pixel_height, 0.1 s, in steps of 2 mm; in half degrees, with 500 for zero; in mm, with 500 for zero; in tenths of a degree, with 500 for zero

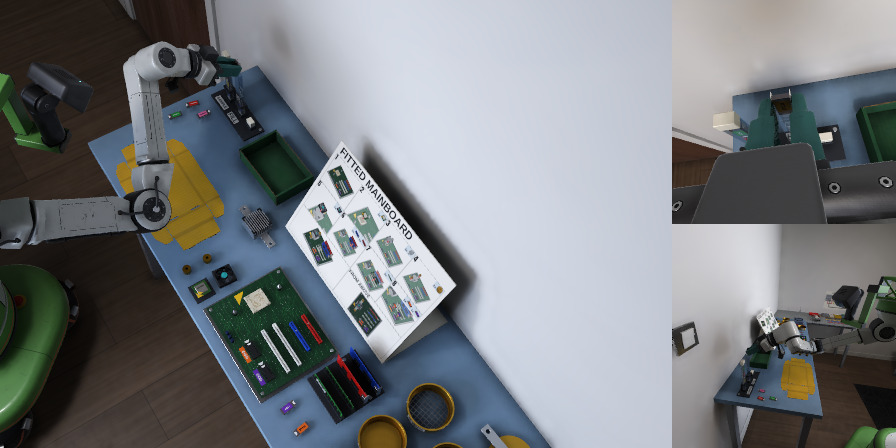R -174 1422 1211, 68 58 45, 55 0 -83, 15. Base. Camera 2425, 5 88 48, 100 -6 0

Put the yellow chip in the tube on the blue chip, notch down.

R232067501500500500494 B500500500
